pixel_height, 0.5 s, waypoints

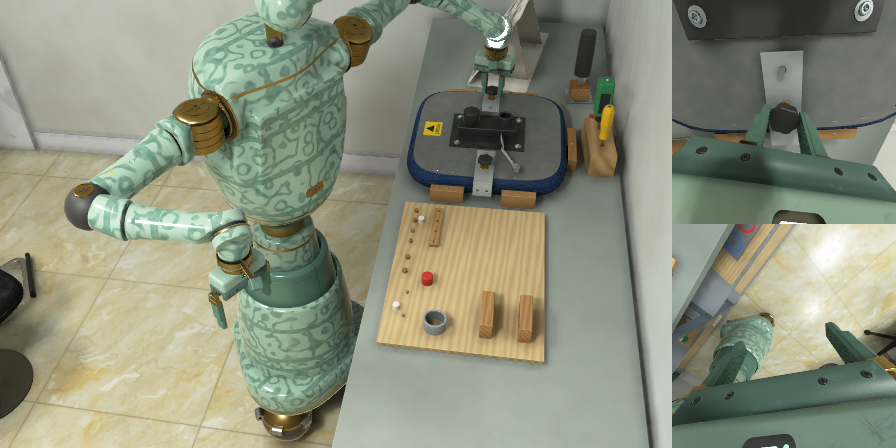R -260 1164 1084, 0 100 1, -69 0 -72, 110. L 399 1275 2031, 0 100 0, -89 0 46, 37. Base. Camera 1367, -4 66 75, 100 6 0

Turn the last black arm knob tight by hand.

R244304202 L491090091500629499490
